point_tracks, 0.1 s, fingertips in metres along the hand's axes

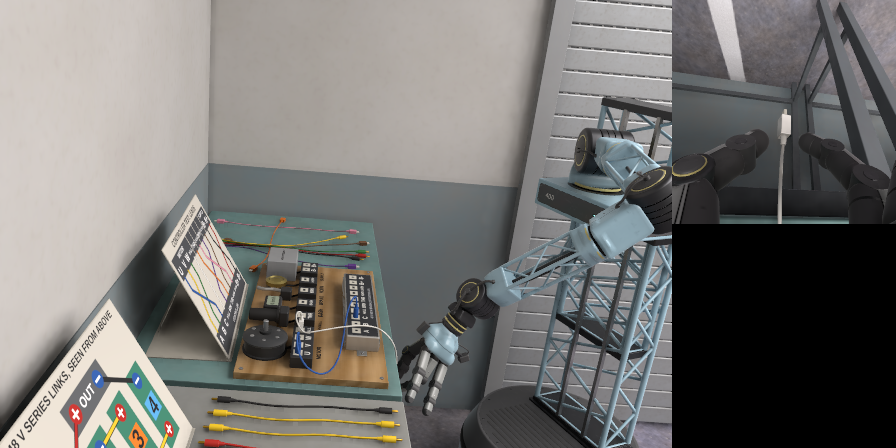R 168 389 1628, -65 74 16, 14 33 -93, 30, tips 0 -28 176, 30 122 159, 0 26 178, -30 125 157. Base. Camera 1612, 8 -94 -32
0: (434.0, 343.6, 1.609)
1: (399.4, 372.2, 1.652)
2: (404.1, 383.2, 1.605)
3 thumb: (0.000, -0.028, 0.176)
4 index: (0.030, 0.122, 0.159)
5 middle: (0.000, 0.026, 0.178)
6 ring: (-0.030, 0.125, 0.157)
base: (0.000, 0.000, 0.000)

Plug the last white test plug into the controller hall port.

0: (429.4, 348.9, 1.610)
1: (395.1, 377.2, 1.654)
2: (399.5, 388.4, 1.607)
3 thumb: (0.000, -0.027, 0.176)
4 index: (0.030, 0.125, 0.157)
5 middle: (0.000, 0.025, 0.178)
6 ring: (-0.030, 0.125, 0.156)
